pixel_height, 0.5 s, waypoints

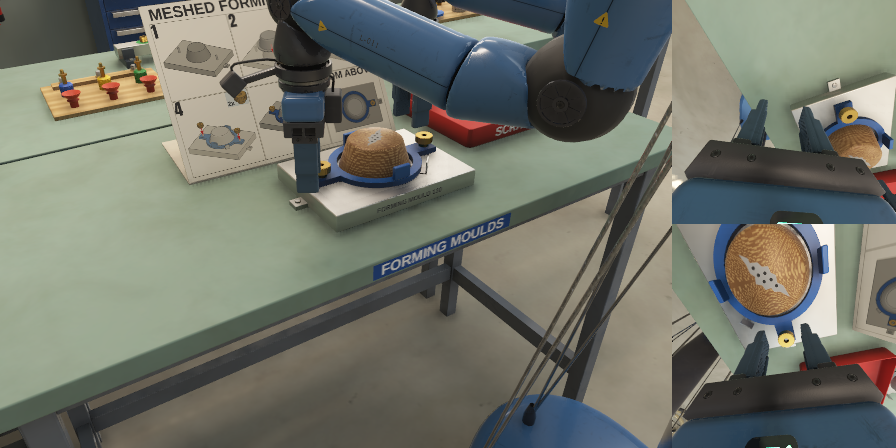R 117 372 898, 0 100 0, -45 0 89, 46. L -44 366 684, 0 100 -1, 2 1 100, 46. Base. Camera 478, -1 55 84, 100 2 0

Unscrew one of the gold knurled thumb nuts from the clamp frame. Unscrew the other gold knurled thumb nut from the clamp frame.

R425113099500550500500 L320141099501565500500 B500500500
